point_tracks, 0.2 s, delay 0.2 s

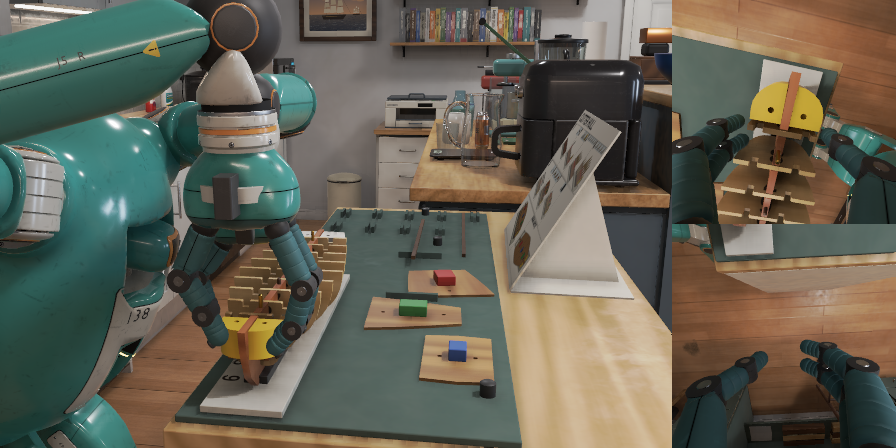R -70 85 592, 2 97 23, 99 2 -16, 34, tips 0 -26 145, 12 25 146, -12 25 147. L -91 103 829, 2 97 22, -100 2 2, 81, tips 0 50 146, 12 -50 147, -12 -47 146. Base. Camera 384, 0 -97 -23
0: (239.7, 181.8, 0.564)
1: (215.0, 327.4, 0.597)
2: (280.4, 330.1, 0.588)
3: (0.000, -0.026, 0.145)
4: (0.012, 0.025, 0.146)
5: (-0.012, 0.025, 0.147)
10: (248.9, 210.6, 0.802)
11: (209.5, 315.7, 0.830)
12: (299.2, 314.0, 0.828)
13: (0.000, 0.050, 0.146)
14: (0.012, -0.050, 0.147)
15: (-0.012, -0.047, 0.146)
base: (0.000, 0.000, 0.000)

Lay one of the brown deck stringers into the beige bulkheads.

0: (239.7, 181.9, 0.564)
1: (215.1, 327.5, 0.597)
2: (280.3, 330.1, 0.588)
4: (0.012, 0.026, 0.146)
10: (248.6, 205.0, 0.800)
11: (208.7, 310.4, 0.828)
12: (299.5, 308.7, 0.826)
13: (0.000, 0.051, 0.146)
14: (0.012, -0.049, 0.147)
15: (-0.012, -0.049, 0.147)
